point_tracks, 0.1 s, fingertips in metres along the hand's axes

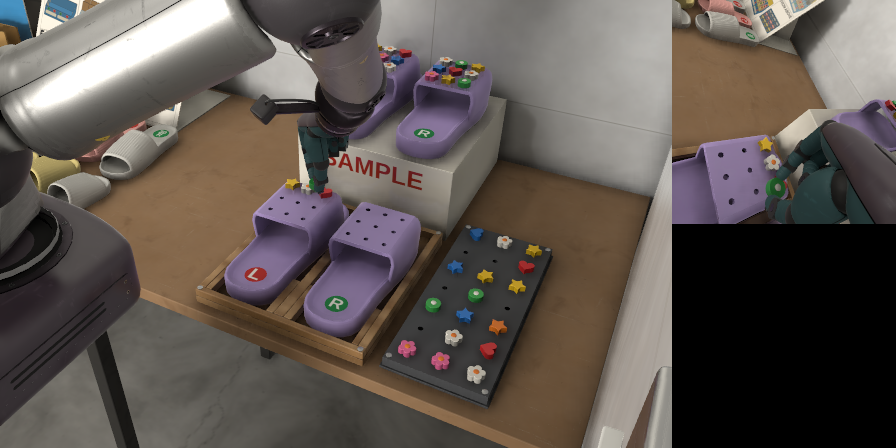R -29 -68 990, -1 79 62, -29 -59 75, 8, tips 15 30 124, 15 62 125, 7 44 68, -10 42 61, -21 40 55. Base. Camera 656, 0 -80 -59
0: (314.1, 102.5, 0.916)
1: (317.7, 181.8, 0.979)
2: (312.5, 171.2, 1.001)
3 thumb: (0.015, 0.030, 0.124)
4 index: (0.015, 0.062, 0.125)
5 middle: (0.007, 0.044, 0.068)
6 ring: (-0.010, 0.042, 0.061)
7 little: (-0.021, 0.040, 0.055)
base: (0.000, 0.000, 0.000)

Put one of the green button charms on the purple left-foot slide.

0: (280.8, 96.9, 0.939)
1: (285.8, 173.1, 1.006)
2: (281.3, 166.2, 1.020)
3 thumb: (0.015, 0.034, 0.124)
4 index: (0.016, 0.059, 0.125)
6 ring: (-0.010, 0.042, 0.060)
